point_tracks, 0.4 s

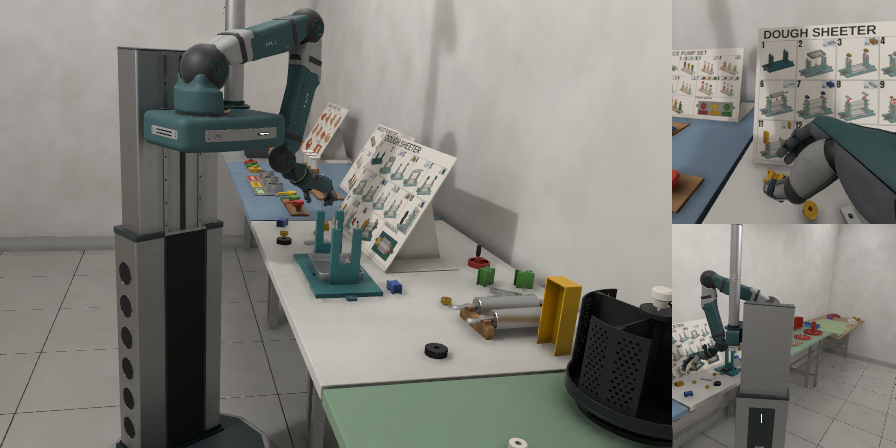R -56 -74 1928, -10 54 84, 99 4 10, 35, tips 15 22 125, 21 71 125, 4 72 125. Base. Camera 1389, 6 -96 -26
0: (319.8, 174.9, 1.828)
1: (307.5, 198.2, 1.925)
2: (325.5, 198.9, 1.931)
3: (0.015, 0.022, 0.125)
4: (0.021, 0.071, 0.125)
5: (0.004, 0.072, 0.125)
base: (0.000, 0.000, 0.000)

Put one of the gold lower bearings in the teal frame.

0: (325.0, 179.4, 1.849)
1: (312.6, 202.3, 1.947)
2: (330.3, 203.0, 1.952)
5: (0.004, 0.073, 0.125)
